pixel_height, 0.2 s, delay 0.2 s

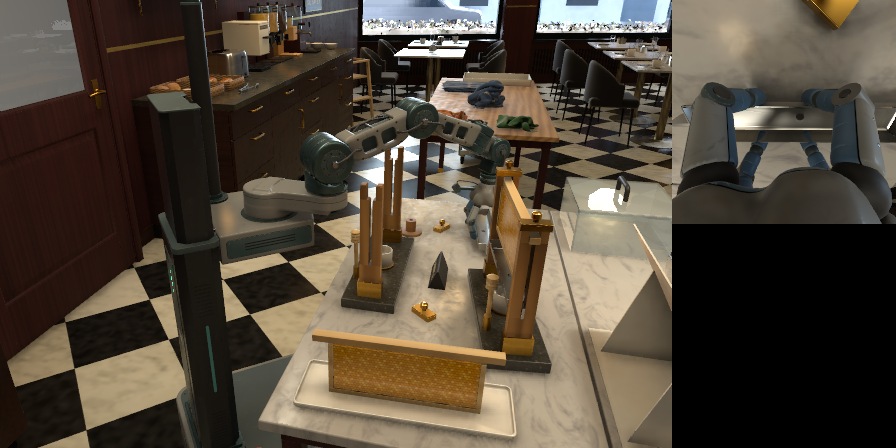R 452 691 1485, 0 100 -1, 82 1 58, 70, tips 0 -45 157, 44 0 157, 0 44 157, -43 0 157. Base. Camera 712, 0 41 91, 100 1 0

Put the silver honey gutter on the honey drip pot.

R484212079503519496485t500514497i476500493m500477493r523500493 B500500500
